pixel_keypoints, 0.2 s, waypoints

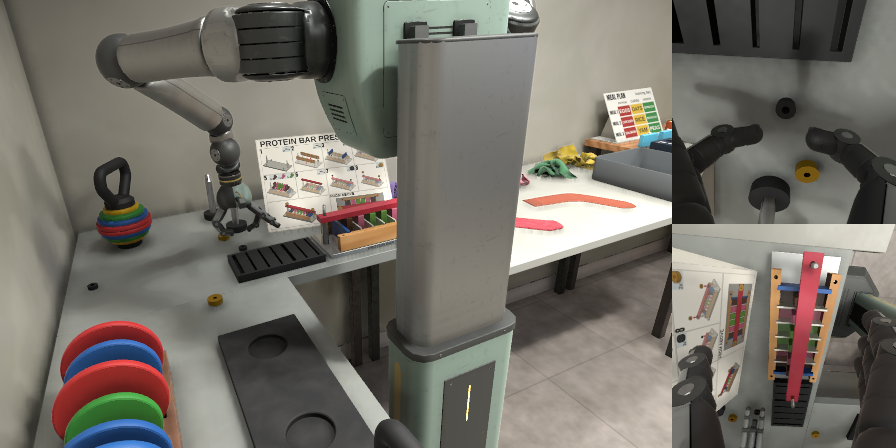R 168 -234 1262, 4 92 39, 55 31 -78, 126, tips 0 -76 145, 23 74 147, 0 74 147, -23 74 147. L -265 25 1232, 9 91 41, -92 23 -32, 34, tips 0 27 129, 23 -101 131, 0 -25 131, -23 -100 131. Base. Camera 548, -4 -92 -39

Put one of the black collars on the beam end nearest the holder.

R558312500543370498574383503t500501500i500499500m500499500r500500500 L397454501394518500415511502t500500500i500497497m500500500r500498498 B500500500
